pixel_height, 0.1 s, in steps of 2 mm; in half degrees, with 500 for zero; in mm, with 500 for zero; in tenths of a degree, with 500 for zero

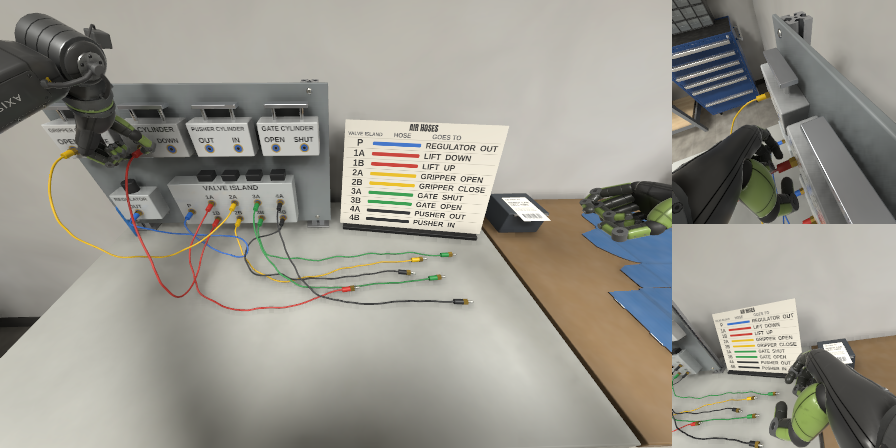R 430 259 313, -77 62 14, 17 -1 99, 15, tips 17 25 106, 17 68 107, 6 43 74, -10 40 66, -21 39 59. L -426 224 491, 24 88 41, 96 -27 2, 16, tips 17 -26 107, 17 -69 108, 7 -44 71, -10 -40 62, -22 -40 57. Base. Camera 1345, 0 65 76, 100 0 0

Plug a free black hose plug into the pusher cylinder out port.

R586220543500500500501t500501500i500500500m500500500r500500500l500500500 L138153564500501500499t500501500i500501500m500500503r500500502l500500502 B500500500
